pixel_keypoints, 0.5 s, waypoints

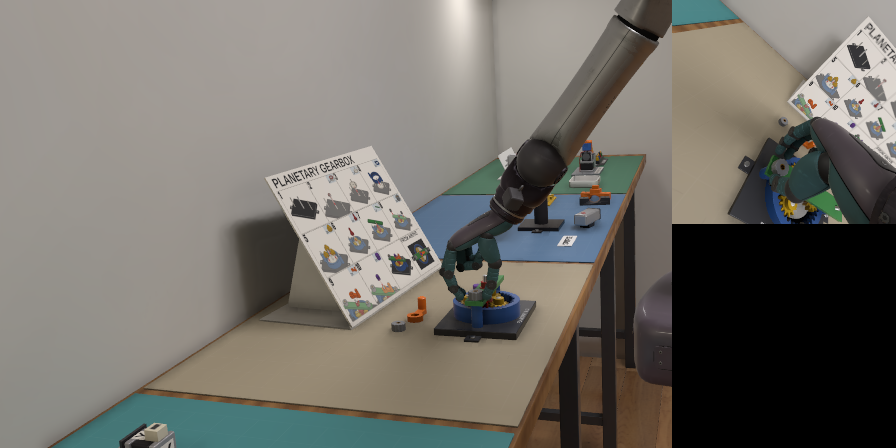R 222 109 1366, 8 98 20, -93 0 38, 28, tips 15 25 125, 24 67 126, 6 68 125, -10 40 66, -21 39 59. Camera 467, -8 -98 -20

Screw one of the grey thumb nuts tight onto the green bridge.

R634490502644592519631603482t499501499i500501500m499500501r500500500l500500500
